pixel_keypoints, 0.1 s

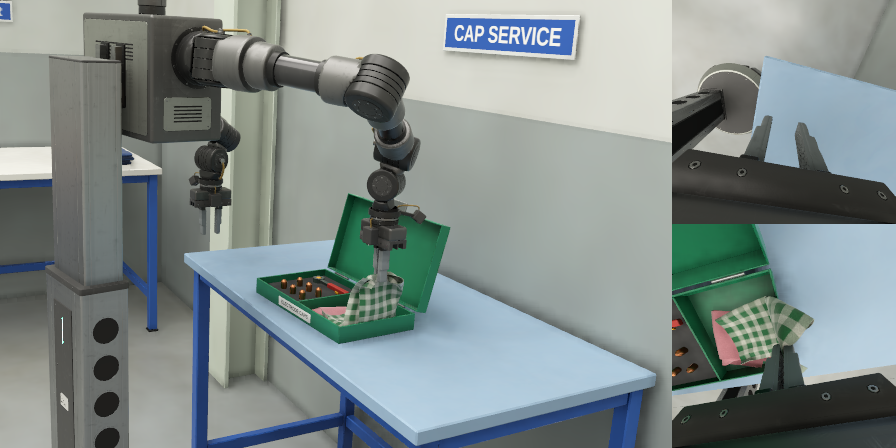R 98 115 1777, -5 97 22, 54 22 -81, 3. L -366 17 2331, -5 97 23, 86 -7 50, 32. Base. Camera 659, 5 -97 -23

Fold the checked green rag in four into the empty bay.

R538516508533591506537595509 L375447500 B500500500
